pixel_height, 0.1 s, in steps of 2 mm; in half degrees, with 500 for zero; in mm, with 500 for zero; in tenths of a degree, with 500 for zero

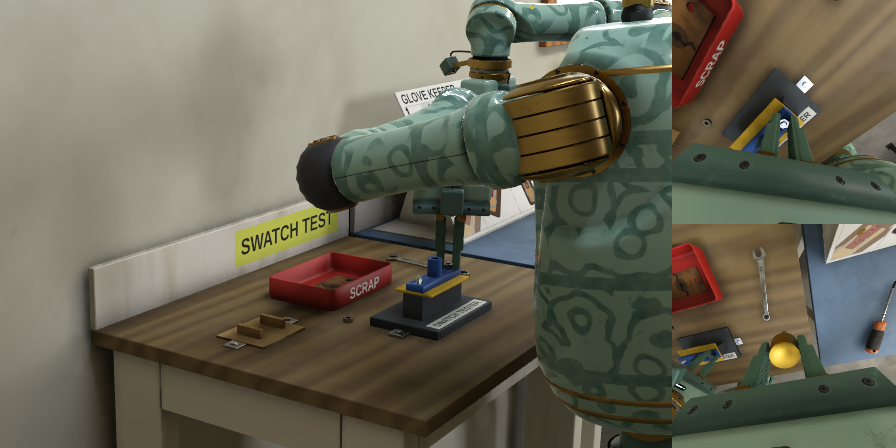R 247 325 1798, -1 100 0, 56 1 83, 37. L 172 449 1589, -1 100 0, 100 1 -7, 12. Base. Camera 1387, 0 24 97, 100 -1 0

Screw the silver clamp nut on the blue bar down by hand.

R484151531500500500495 L448260468499547500488 B500500500
